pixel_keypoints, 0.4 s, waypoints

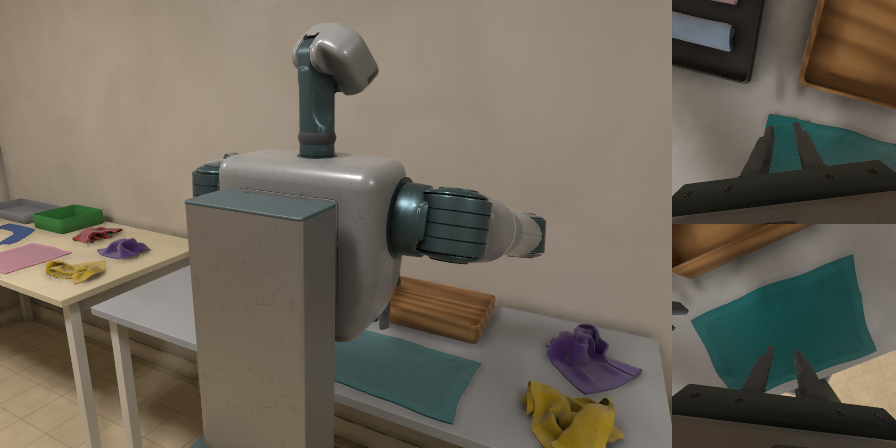R 112 255 1272, 3 96 27, 50 21 -84, 38. L 33 230 1479, 3 96 26, 99 0 -12, 35. Base. Camera 1532, 1 -96 -28

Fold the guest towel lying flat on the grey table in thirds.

R479604501473663494491672506 L502569504512624498495622507 B500500500
